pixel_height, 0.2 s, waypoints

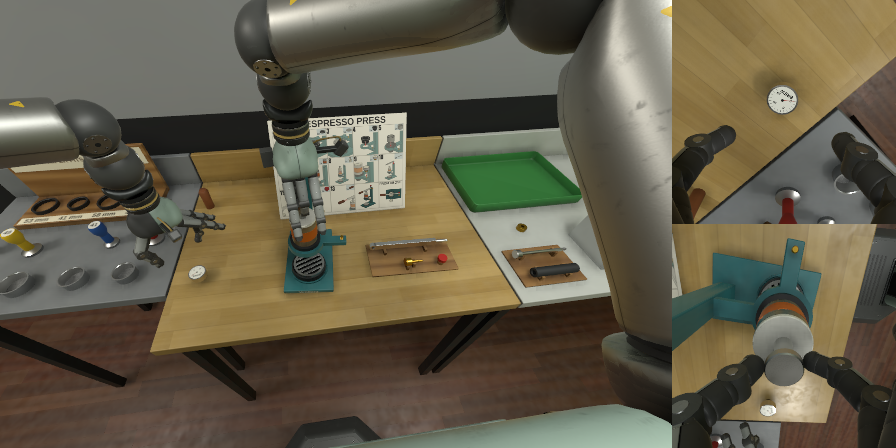R -72 380 403, 1 100 -2, 29 -3 -96, 29, tips 0 -24 144, 23 85 142, 0 22 146, -23 92 138. L -362 495 369, -1 100 3, -68 1 -73, 74, tips 0 47 145, 23 -102 129, 0 -45 146, -23 -101 131. Base. Camera 641, 0 74 67, 100 0 0

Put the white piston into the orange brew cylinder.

R296192290501500500518t500489500i500513491m500508500r500504497 L177248147500500501501t500500500i500500499m500499500r500498498 B500500500
